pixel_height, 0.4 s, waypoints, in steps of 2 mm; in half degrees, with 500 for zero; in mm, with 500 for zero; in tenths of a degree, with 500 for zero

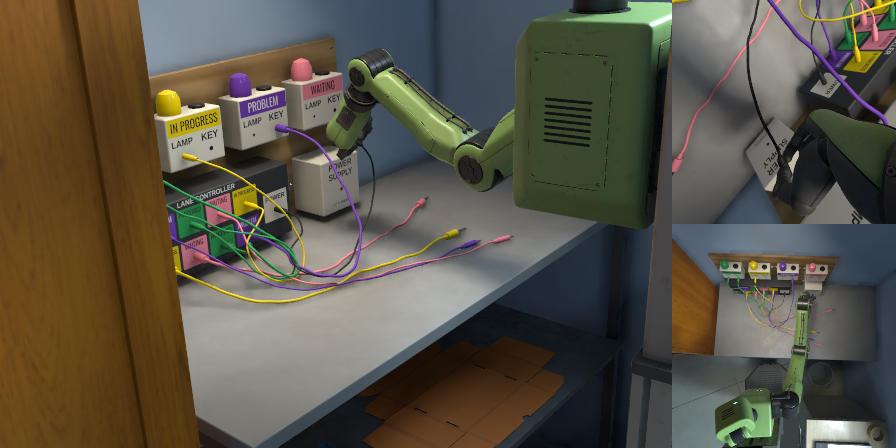R 19 456 1651, 18 50 85, -72 65 -24, 1, tips 17 34 106, 19 57 108, 7 44 64, -10 42 57. Base. Camera 1455, -2 36 93, 100 6 0

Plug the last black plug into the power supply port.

R351140506502475484499t501505498i501496498m500500500r500501500 B500500500
